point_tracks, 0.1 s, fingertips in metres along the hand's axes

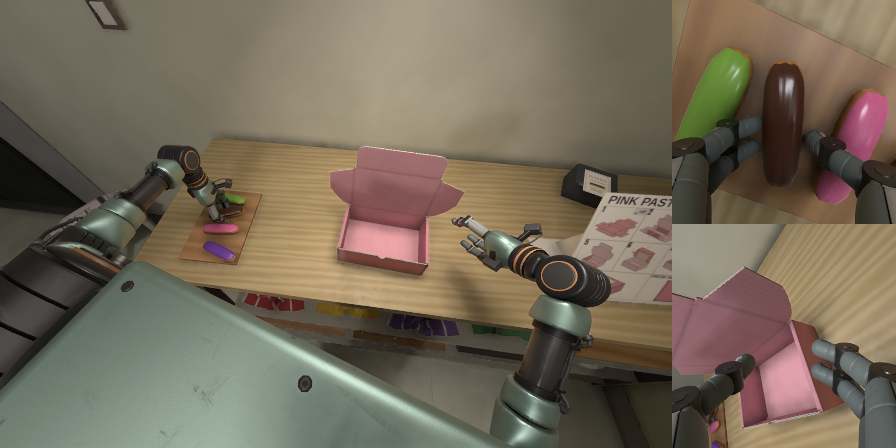R 308 20 612, -25 -30 92, 61 69 39, 49, tips 0 -34 146, 12 32 146, -12 32 146. L -370 -36 835, 10 54 84, 23 81 -54, 39, tips 0 28 145, 12 -27 146, -12 -29 146. Base. Camera 696, 0 -57 -82
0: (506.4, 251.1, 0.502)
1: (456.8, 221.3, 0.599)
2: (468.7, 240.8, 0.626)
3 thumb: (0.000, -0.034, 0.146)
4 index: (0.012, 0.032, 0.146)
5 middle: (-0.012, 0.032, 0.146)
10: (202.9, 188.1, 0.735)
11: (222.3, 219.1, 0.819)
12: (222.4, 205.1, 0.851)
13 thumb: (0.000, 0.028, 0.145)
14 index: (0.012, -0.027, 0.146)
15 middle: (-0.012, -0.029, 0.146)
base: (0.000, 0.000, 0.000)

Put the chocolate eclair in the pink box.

0: (506.3, 250.9, 0.502)
1: (456.7, 221.1, 0.599)
2: (468.6, 240.8, 0.626)
3 thumb: (0.000, -0.035, 0.145)
4 index: (0.012, 0.033, 0.146)
5 middle: (-0.012, 0.033, 0.146)
10: (203.1, 188.7, 0.736)
11: (222.5, 218.7, 0.822)
12: (222.6, 206.6, 0.850)
13 thumb: (0.000, 0.024, 0.145)
14 index: (0.012, -0.022, 0.146)
15 middle: (-0.012, -0.024, 0.146)
